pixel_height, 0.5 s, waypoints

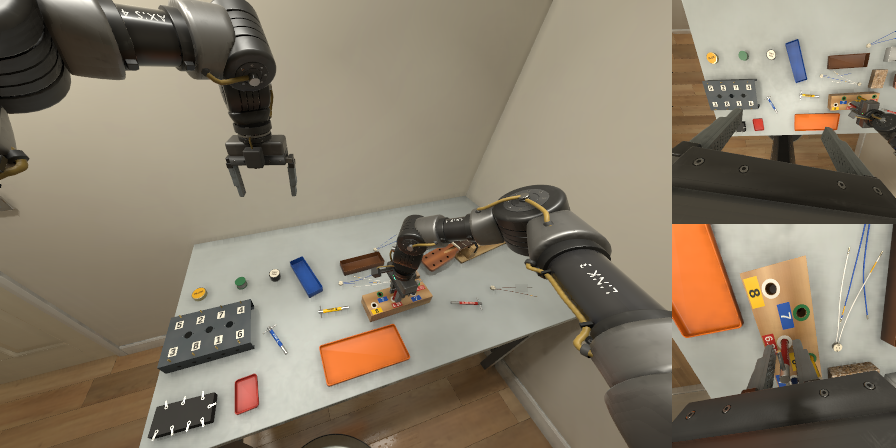R 204 684 423, 0 100 0, -31 0 95, 25. L -159 282 448, 0 100 0, 100 0 2, 110. Base. Camera 759, 0 65 76, 100 0 0

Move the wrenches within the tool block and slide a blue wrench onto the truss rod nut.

R394294069500500500475 L267189477 B500500500
